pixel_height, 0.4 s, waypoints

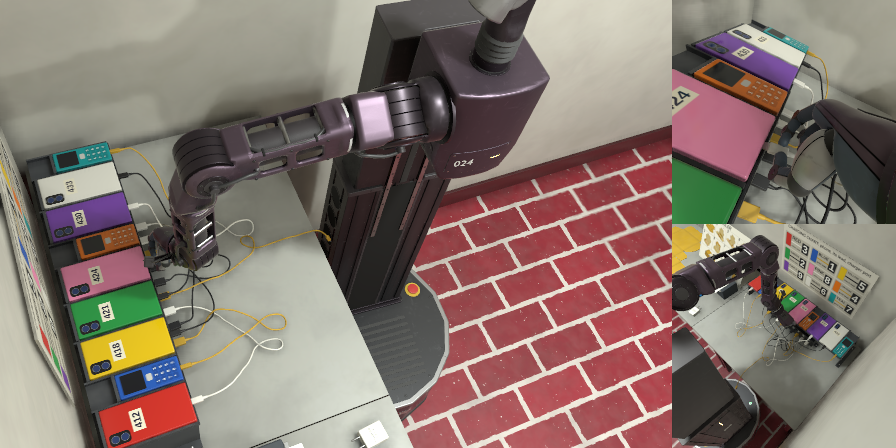R -201 1355 730, -29 95 -15, -33 4 94, 2, tips 15 28 90, 18 48 92, 6 38 52, -8 36 47, -18 35 43. Base. Camera 1450, 11 84 53, 99 -12 0

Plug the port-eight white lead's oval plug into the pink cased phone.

R152260095500502500498t504523485i503479483m500499501r500499500l501499500 B500500500
